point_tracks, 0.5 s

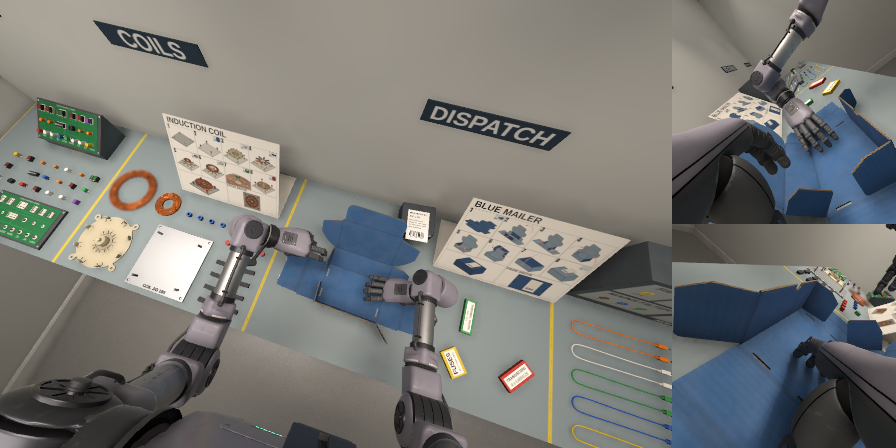R 186 263 897, 0 39 92, -99 -14 6, 96, tips 15 -38 106, 29 133 104, 5 133 105, -19 133 102, -45 124 83. L -84 99 808, 30 34 89, -94 -6 34, 66, tips 15 -7 124, 24 -87 126, 5 -90 125, -11 -40 66, -27 -38 60. Base. Camera 1788, 0 -36 -93
0: (395.8, 293.9, 0.786)
1: (405.2, 301.0, 0.893)
2: (371.8, 295.8, 0.901)
3: (0.015, -0.038, 0.106)
4: (0.029, 0.133, 0.104)
5: (0.005, 0.133, 0.105)
6: (-0.019, 0.133, 0.102)
7: (-0.045, 0.124, 0.083)
10: (290.5, 244.2, 0.701)
11: (295.9, 253.1, 0.822)
12: (320.7, 255.8, 0.793)
13: (0.015, -0.007, 0.124)
14: (0.024, -0.087, 0.126)
15: (0.005, -0.090, 0.125)
16: (-0.011, -0.040, 0.066)
17: (-0.027, -0.038, 0.060)
base: (0.000, 0.000, 0.000)

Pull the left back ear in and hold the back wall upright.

0: (391.4, 295.2, 0.798)
1: (404.3, 303.2, 0.899)
2: (370.9, 298.4, 0.915)
3: (0.015, -0.039, 0.105)
5: (0.005, 0.123, 0.114)
7: (-0.045, 0.125, 0.081)
10: (313.6, 232.9, 0.722)
11: (312.4, 250.2, 0.830)
12: (331.0, 252.5, 0.816)
13: (0.015, -0.019, 0.124)
14: (0.023, -0.074, 0.126)
15: (0.005, -0.076, 0.125)
